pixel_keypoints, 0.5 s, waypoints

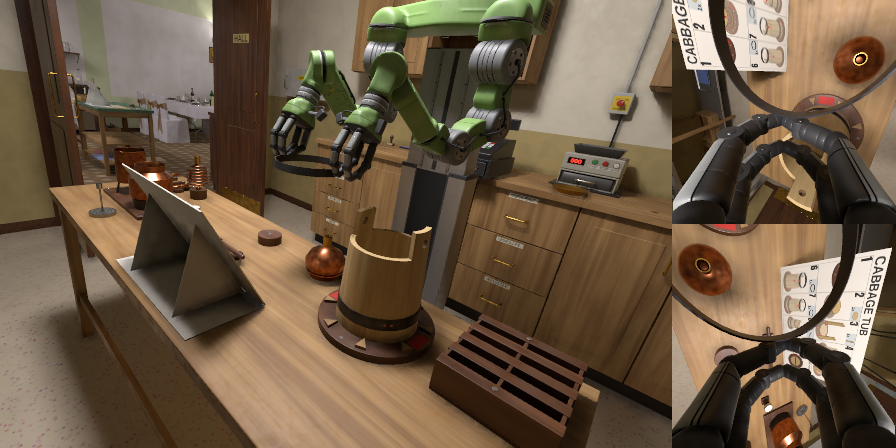R -141 -185 904, -41 91 0, -56 -26 -79, 0, tips 17 -3 145, 18 6 145, -18 3 145, -18 -6 145. L 19 -114 767, -40 92 -1, 56 25 79, 0, tips 18 3 145, 18 -6 145, -18 -4 146, -18 4 145. Base. Camera 484, 11 -93 -35

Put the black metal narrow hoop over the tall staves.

R466333499451398502443391495t501530478i500456464m500456463r500543465 L528349504509424504504419504t501469477i500544463m500544463r500456463 B502524501
